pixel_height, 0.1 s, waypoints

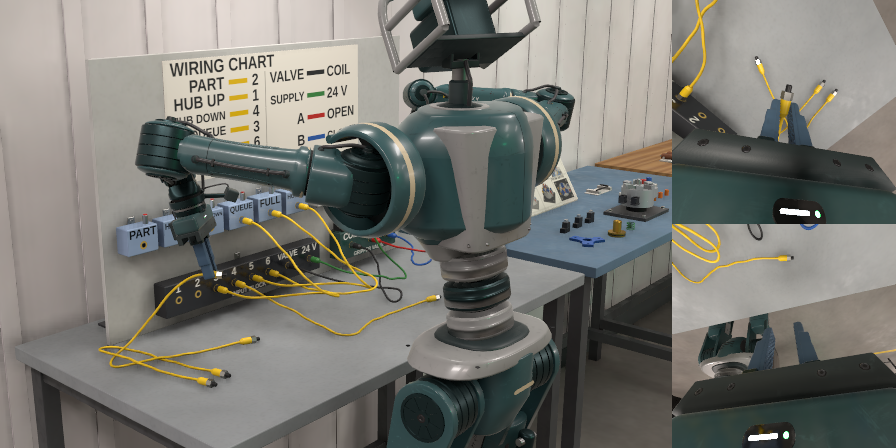R 219 445 1960, 19 97 -17, 67 0 74, 28. L -250 546 1691, 26 96 -3, -13 0 -99, 12. Base. Camera 723, 0 26 97, 100 1 0

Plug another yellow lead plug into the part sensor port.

R436187277500500500500 L202259206500544500488 B500500500
